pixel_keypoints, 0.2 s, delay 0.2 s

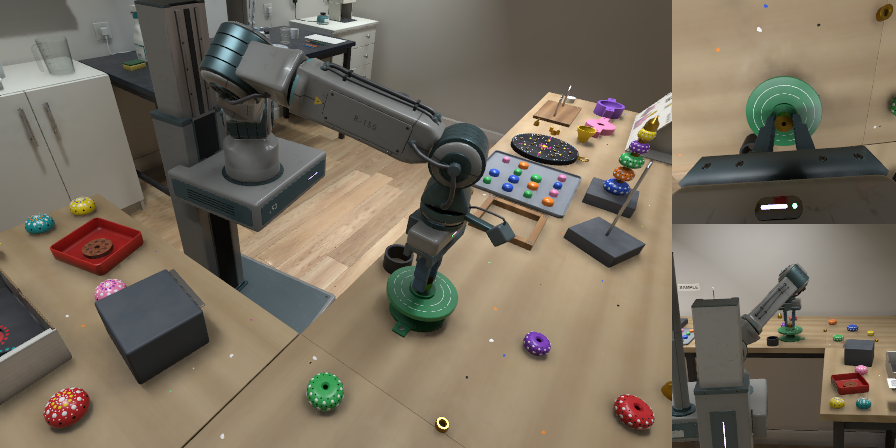R 147 90 642, -6 80 59, -64 42 -64, 25. Camera 525, 6 -80 -60

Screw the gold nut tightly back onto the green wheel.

R602494503597581481577579525
